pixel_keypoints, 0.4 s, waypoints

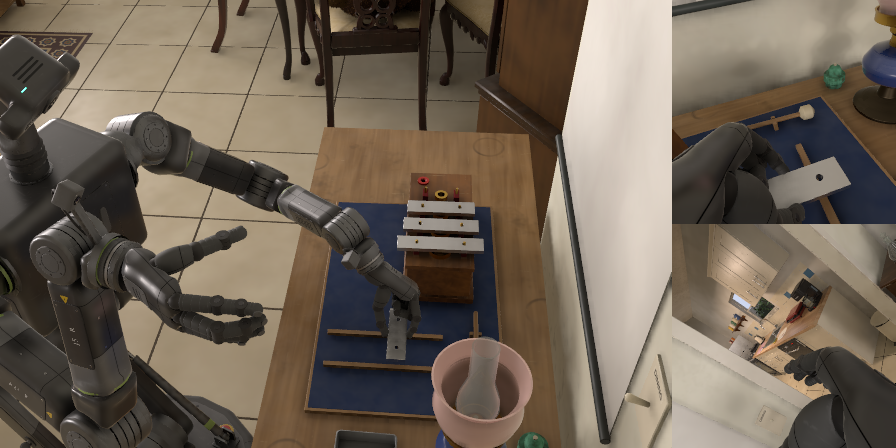R -102 54 832, 97 -20 12, 23 71 -66, 96, tips 15 -12 123, 21 106 124, 4 106 125, -13 107 122, -28 104 102. L 120 208 1458, 0 96 27, -99 -3 11, 18, tips 15 -23 124, 15 -69 125, 7 -44 65, -10 -41 58, -21 -40 53. Base. Camera 1233, -5 -73 -68

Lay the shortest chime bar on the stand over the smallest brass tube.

R301604500401515500416632500 L561567497555654496566654497t501485496i502515496m500499498r500499499l500498498 B500500500
